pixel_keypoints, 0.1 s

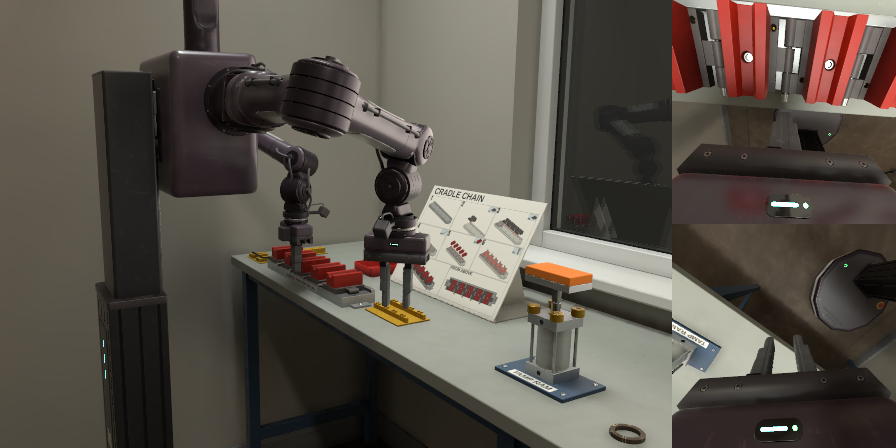R 108 137 1140, 0 98 17, -95 -5 30, 26. L -106 116 1686, -1 99 17, 47 15 -87, 0. Base. Camera 471, 0 -98 -17

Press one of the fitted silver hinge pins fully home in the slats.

R560514500571613500546609500 L459498500461566500458563500 B500500500
